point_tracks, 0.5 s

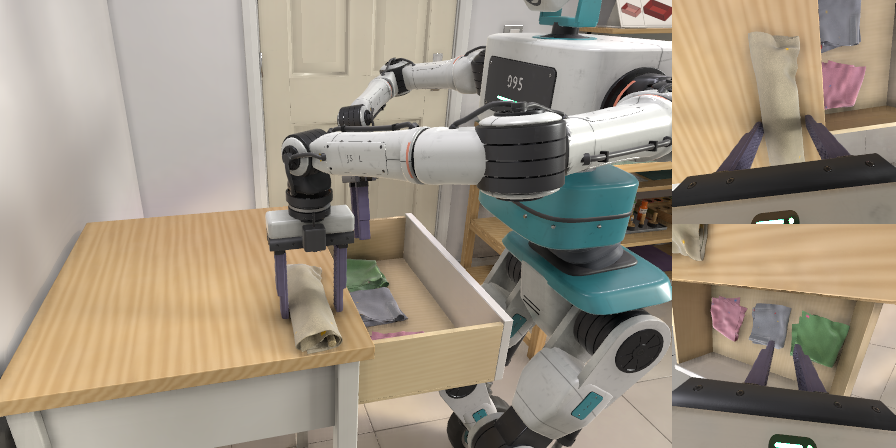R 59 22 1123, 7 99 8, -21 -6 98, 35. L -40 134 806, 0 91 41, 97 -9 20, 78. Base. Camera 1270, 0 -91 -41
0: (357.3, 180.1, 1.113)
1: (364.1, 233.6, 1.096)
2: (357.9, 231.6, 1.149)
10: (309.2, 239.0, 0.757)
11: (339.6, 300.9, 0.816)
12: (280.9, 308.3, 0.796)
base: (0.000, 0.000, 0.000)

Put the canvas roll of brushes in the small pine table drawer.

0: (355.0, 150.0, 1.140)
1: (363.6, 199.7, 1.105)
2: (357.4, 202.6, 1.163)
10: (310.6, 238.9, 0.757)
11: (339.1, 301.1, 0.816)
12: (283.9, 307.9, 0.797)
